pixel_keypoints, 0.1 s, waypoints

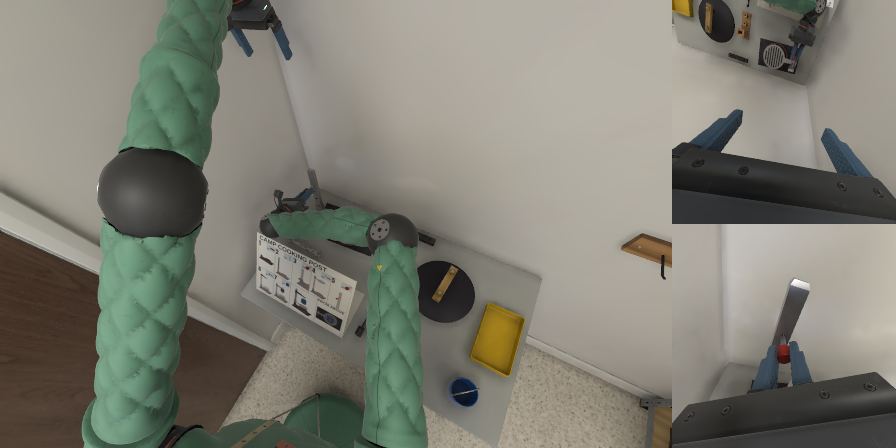R -107 -125 1170, 55 -63 55, 73 4 -68, 16. L -168 -421 741, 26 39 89, -88 -28 38, 110. Base. Camera 1222, -11 -50 -86

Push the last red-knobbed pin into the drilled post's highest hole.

R454474504471447500475446509 L405166500411240500453245500 B500500500
